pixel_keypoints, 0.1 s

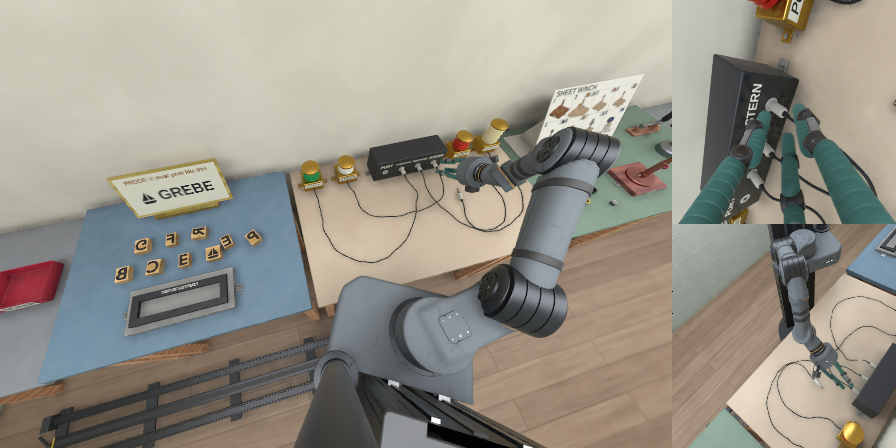R 445 -233 928, -19 -32 93, 92 28 28, 32. Base. Camera 795, 0 -46 -89

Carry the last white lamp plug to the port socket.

R635423468607418476619427476
